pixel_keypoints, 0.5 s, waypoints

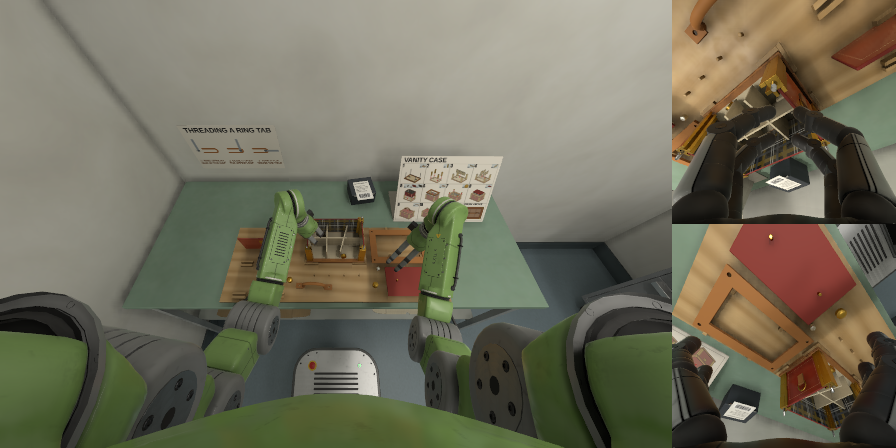R 257 89 802, -12 45 88, -71 58 -39, 126, tips 19 -93 133, 18 93 134, -18 93 134, -18 -92 134. L -93 41 845, 14 37 92, -78 -52 33, 18, tips 19 17 146, 18 -17 147, -18 -17 147, -18 17 146. Base. Head 0 56. Camera 879, 0 -56 -83

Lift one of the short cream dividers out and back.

R586515500t500499499i500500500m500501499r500499499 L505515545502527537508529549t500500500i500499500m500500500r500500500 B500500500 E501500
